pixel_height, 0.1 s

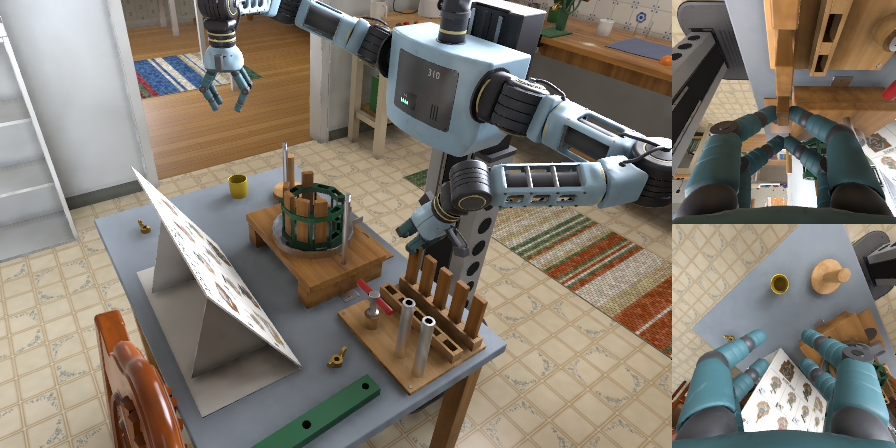R -239 442 1083, 0 100 0, 100 0 -4, 36, tips 19 -26 131, 19 26 131, -19 26 131, -19 -26 131. L 182 607 783, -28 87 41, -83 0 -56, 6, tips 19 10 130, 19 -12 131, -19 -5 128, -19 6 128. Base. Camera 734, 2 59 81, 100 -4 0

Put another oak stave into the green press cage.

R227102291500500500501i500501500m500500500r500500500 L410219177500505500494t500486494i500523489m500515492r500485493 B500500500
